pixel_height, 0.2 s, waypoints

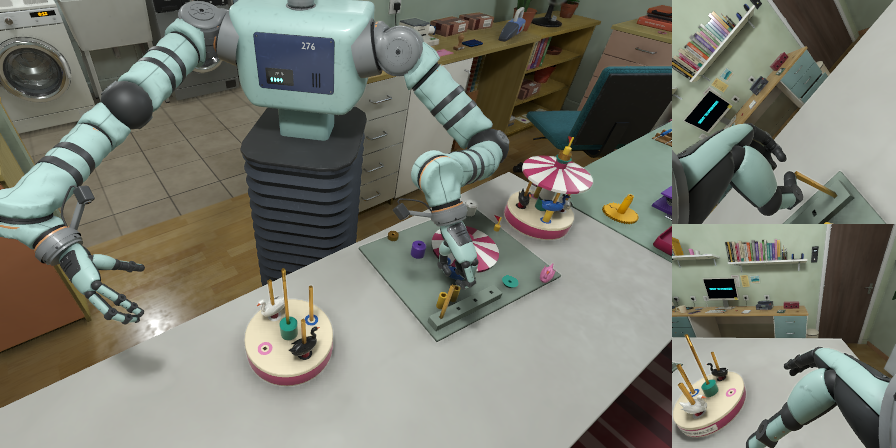R -311 510 421, 68 70 23, 30 2 -95, 81, tips 13 -10 103, 18 89 104, 3 90 105. L 235 564 500, 3 100 -7, -50 7 86, 8, tips 14 -24 91, 15 -54 92, 5 -36 62. Base. Camera 711, 2 65 76, 100 -2 0

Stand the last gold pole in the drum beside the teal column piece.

R136289201t500500500i500500500m500500500 L456280146500501500501t500500500i500500500m500500500 B500500500
